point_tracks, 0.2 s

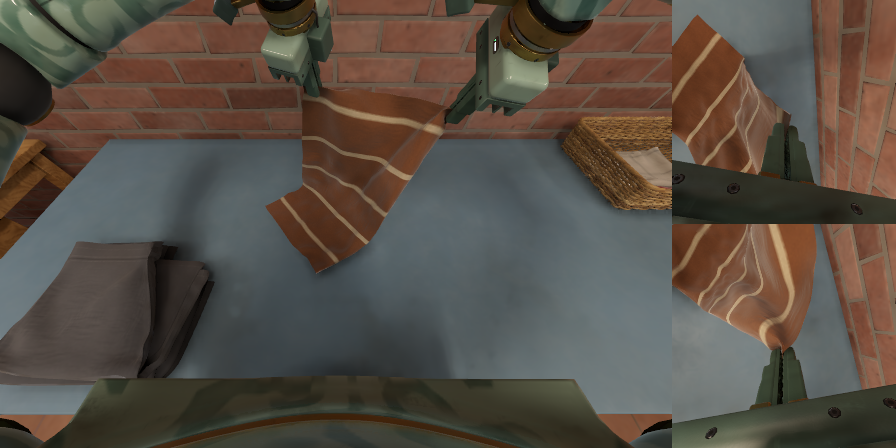R 188 -174 351, -10 17 98, 12 -98 18, 2. L -39 -244 397, 13 13 98, 38 -92 8, 3. Base. Head 0 56. Camera 497, 0 -56 -83
0: (526.8, 36.3, 0.233)
1: (455.0, 117.9, 0.349)
2: (455.4, 105.5, 0.353)
10: (291.1, 14.6, 0.279)
11: (315.4, 80.0, 0.398)
12: (310.6, 91.1, 0.396)
base: (0.000, 0.000, 0.000)
head: (0.001, 0.978)

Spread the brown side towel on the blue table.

0: (534.8, 8.7, 0.228)
1: (457.4, 94.8, 0.346)
2: (457.7, 82.7, 0.348)
10: (282.5, -6.1, 0.264)
11: (310.5, 63.4, 0.383)
12: (307.2, 74.6, 0.382)
